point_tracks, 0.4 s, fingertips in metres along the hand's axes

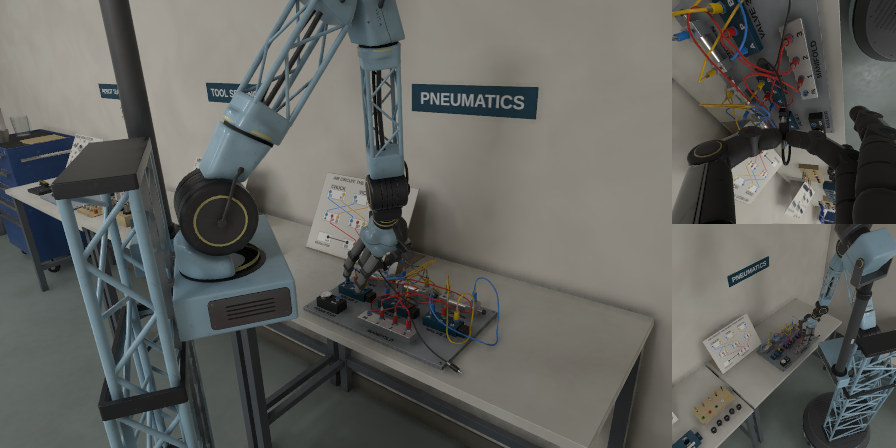R 126 107 1311, 5 65 75, -88 39 -28, 5, tips 0 -15 158, 30 95 176, 0 13 160, -30 93 177. Camera 795, -6 -93 -37
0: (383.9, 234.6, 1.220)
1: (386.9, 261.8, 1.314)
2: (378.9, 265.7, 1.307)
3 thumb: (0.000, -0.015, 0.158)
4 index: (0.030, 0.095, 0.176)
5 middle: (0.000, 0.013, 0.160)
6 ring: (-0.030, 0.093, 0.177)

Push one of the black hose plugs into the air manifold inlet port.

0: (375.2, 258.8, 1.271)
1: (370.1, 278.2, 1.375)
2: (363.5, 280.3, 1.369)
3 thumb: (0.000, 0.000, 0.148)
4 index: (0.030, 0.094, 0.177)
5 middle: (0.000, -0.011, 0.144)
6 ring: (-0.030, 0.095, 0.176)
